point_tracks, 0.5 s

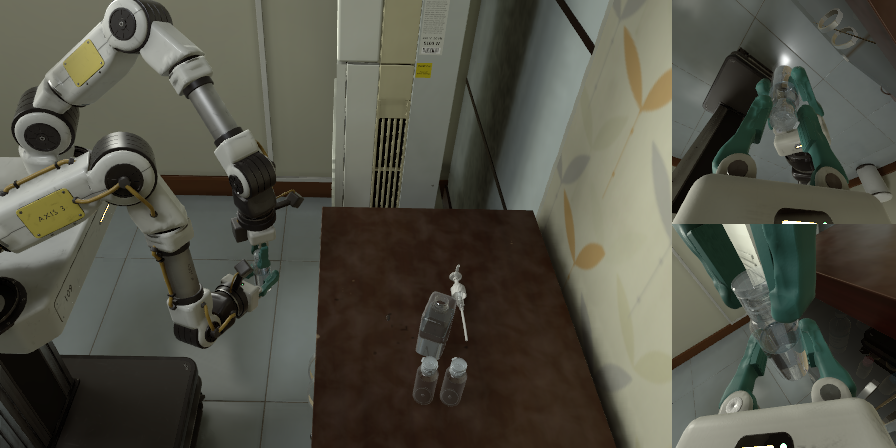R -144 98 1150, 50 -41 76, 86 36 -37, 28. L -145 58 1107, -2 73 69, 39 64 -66, 23. Camera 870, 1 -73 -69
0: (223.8, 303.8, 1.059)
1: (252.9, 267.7, 1.159)
2: (272.6, 277.1, 1.141)
10: (254.8, 206.8, 1.025)
11: (263.0, 261.2, 1.093)
12: (256.2, 245.9, 1.122)

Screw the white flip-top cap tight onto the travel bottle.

0: (223.7, 304.1, 1.059)
1: (253.9, 268.4, 1.158)
2: (271.1, 276.6, 1.143)
10: (254.8, 206.5, 1.024)
11: (261.0, 264.2, 1.086)
12: (258.6, 242.7, 1.127)
